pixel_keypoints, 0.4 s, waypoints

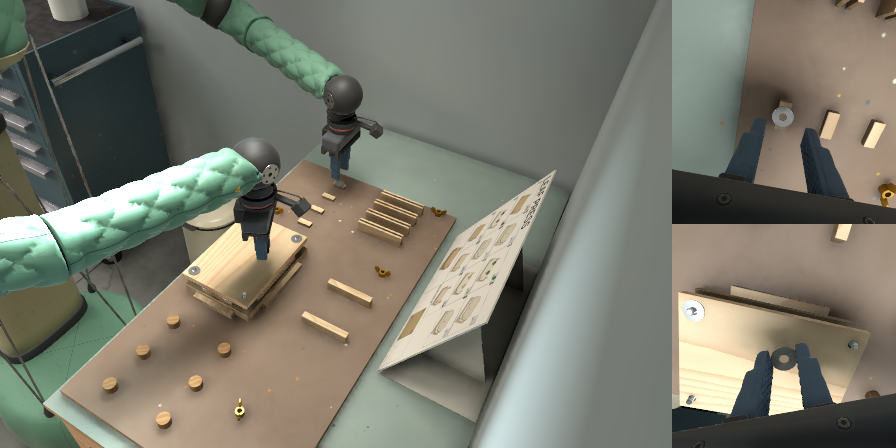R -144 47 1057, -2 72 69, -7 69 -72, 23. L 10 -136 1334, -3 73 69, -50 58 -64, 34. Base. Camera 888, 3 -72 -69

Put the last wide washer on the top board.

R398504438406563441405585444 L505356500498426500508409500 B500500500
